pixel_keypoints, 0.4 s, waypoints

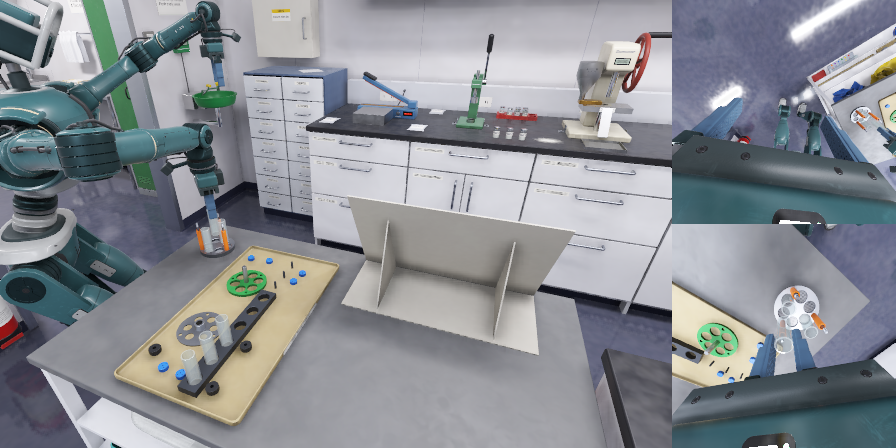R -339 -33 1006, 1 87 49, -44 -43 79, 23. L -412 -505 1300, 2 87 49, 38 45 -81, 110. Base. Camera 592, -2 -87 -49

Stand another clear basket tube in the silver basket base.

R371446527380509529378501521 L377228500 B500500500
